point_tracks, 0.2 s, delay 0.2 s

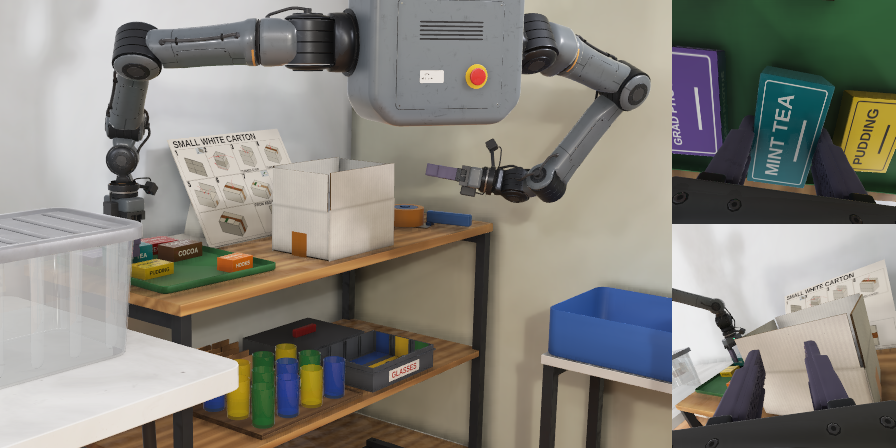R 234 -131 2535, -97 -18 17, 17 -2 99, 40. L -480 58 2364, -1 98 19, 71 14 -69, 54. Base. Camera 551, 1 -98 -19
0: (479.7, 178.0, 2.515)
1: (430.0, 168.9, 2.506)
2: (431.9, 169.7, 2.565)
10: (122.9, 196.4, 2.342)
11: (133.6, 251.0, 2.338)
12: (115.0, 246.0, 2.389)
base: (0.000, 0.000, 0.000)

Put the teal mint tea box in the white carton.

0: (479.6, 178.0, 2.515)
1: (429.8, 168.9, 2.505)
2: (431.8, 169.7, 2.564)
10: (149.2, 154.9, 2.343)
11: (163.6, 208.4, 2.348)
12: (141.0, 206.0, 2.386)
